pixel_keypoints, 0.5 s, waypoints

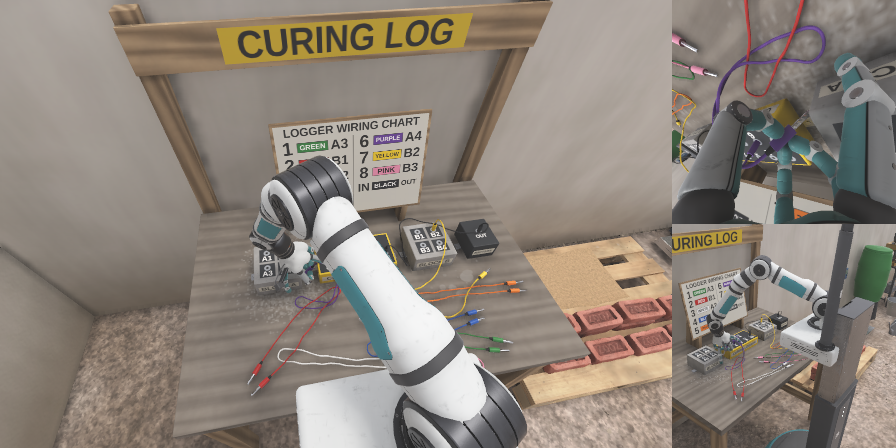R -83 151 1033, 40 50 77, -26 -74 62, 11, tips 0 -14 131, 89 -29 145, 7 12 132, -7 11 131, -89 -29 145. Base. Camera 976, 0 -64 -76

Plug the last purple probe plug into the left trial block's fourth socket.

R459536486469571492467563485t500506496i500500500m498495497r502496497l500500500 B500500500
